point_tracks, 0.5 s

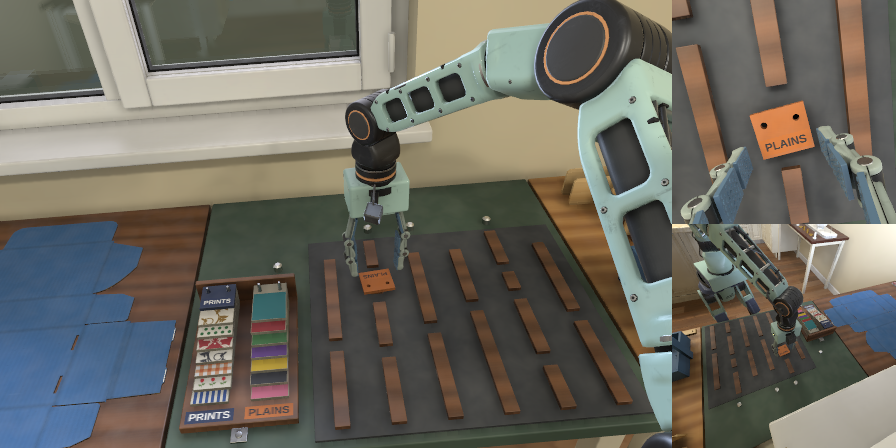R 71 65 958, 5 78 62, -99 14 -10, 68. Camera 703, -5 -78 -62
0: (374.9, 205.0, 0.883)
1: (399.4, 255.9, 0.962)
2: (350.7, 263.2, 0.953)

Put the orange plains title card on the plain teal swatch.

0: (374.4, 213.5, 0.895)
1: (398.6, 263.1, 0.974)
2: (350.5, 270.2, 0.965)
